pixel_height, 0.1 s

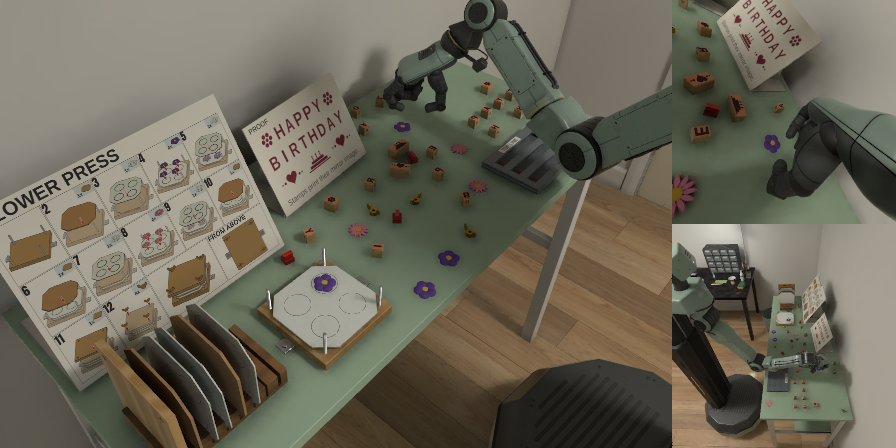R 169 784 1192, -1 100 5, -100 -2 6, 26, tips 22 25 128, 22 88 130, 8 52 89, -14 48 80. Base. Camera 823, -1 69 72, 100 1 0

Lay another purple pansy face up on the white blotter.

R413110038500500500501t500500500i500500500m500500500r500500500 B500500500
